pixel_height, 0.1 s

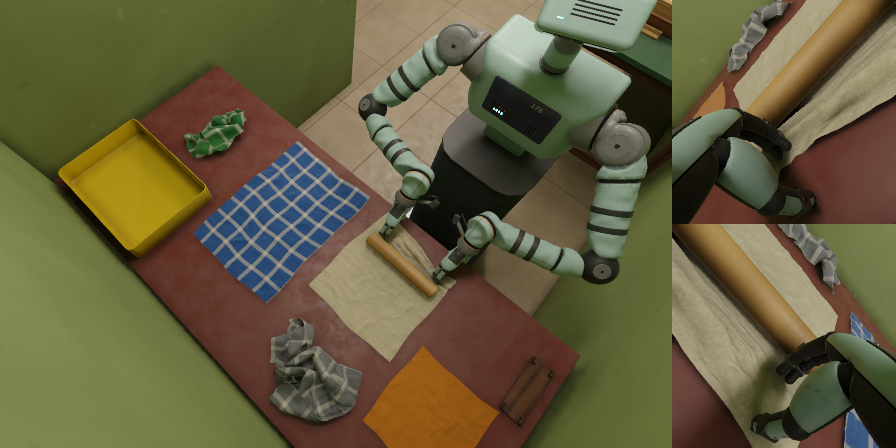R 193 1159 498, 1 100 2, -68 2 -73, 45, tips 13 10 104, 18 68 106, 3 68 105. L 343 1165 365, -1 100 -1, 69 2 73, 44, tips 12 -11 104, 18 -68 105, 3 -68 105. Base. Camera 1178, 1 91 40, 100 -1 0

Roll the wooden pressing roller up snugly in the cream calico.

R391227020500500500499t500501500i500500500m500499500 L442268012501500499499t500500500i500499500m500499500 B500500500
